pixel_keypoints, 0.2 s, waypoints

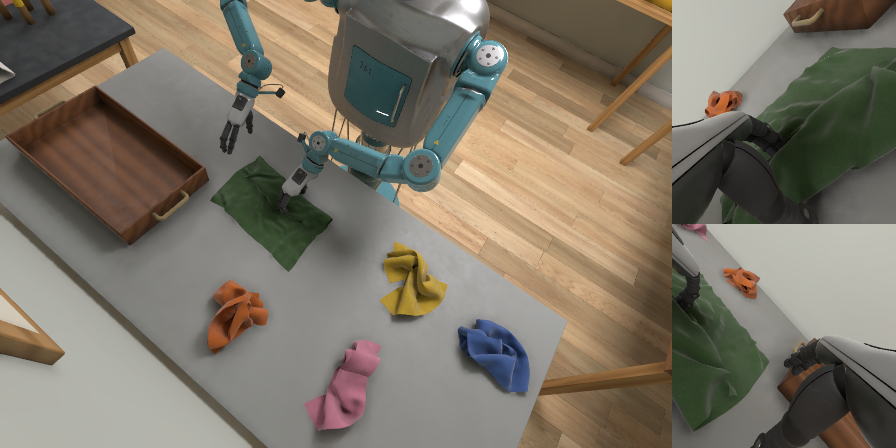R -297 -259 1121, -21 61 76, -41 65 -64, 96, tips 15 -12 123, 21 106 124, 4 107 126. L -133 -77 1139, -12 46 88, 64 -64 42, 74, tips 15 -2 124, 21 -91 125, 4 -92 125. Base. Camera 1792, 12 -47 -87

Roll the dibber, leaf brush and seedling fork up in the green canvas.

R404323500t500500500i500500500m500500500 L457429500466449498447475502t500498500i500502500m500502500 B500500500
